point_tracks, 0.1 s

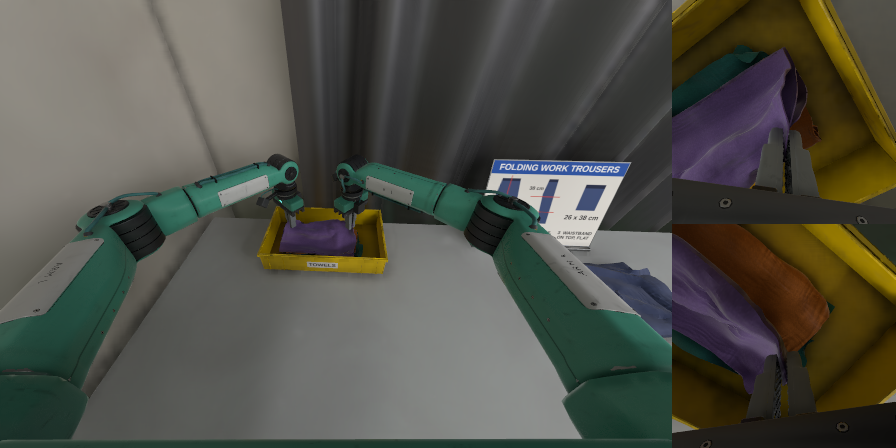R 49 2 783, 1 74 67, 72 -47 51, 7. L -154 -3 788, 0 74 67, -69 -49 54, 4. Base. Head 0 42. Camera 629, 0 -74 -67
0: (350.6, 194.7, 0.703)
1: (346.5, 225.3, 0.776)
2: (352.0, 221.6, 0.790)
10: (285.7, 193.5, 0.707)
11: (288.7, 220.5, 0.794)
12: (292.7, 223.8, 0.781)
base: (0.000, 0.000, 0.000)
head: (-0.001, 0.733)

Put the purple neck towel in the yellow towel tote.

0: (350.2, 196.1, 0.723)
1: (346.3, 225.8, 0.797)
2: (351.7, 222.1, 0.811)
10: (287.0, 194.9, 0.728)
11: (290.0, 221.1, 0.814)
12: (293.5, 224.1, 0.803)
